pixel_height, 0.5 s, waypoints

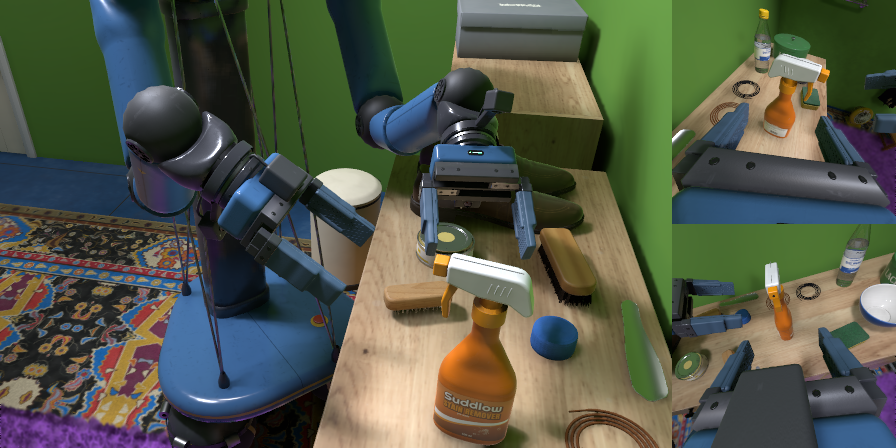R 8 358 490, 80 53 -27, -31 -1 -95, 94. L 157 378 546, -5 40 -91, -100 -2 5, 94. Camera 564, 0 54 84, 100 0 0

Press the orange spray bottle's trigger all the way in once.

done
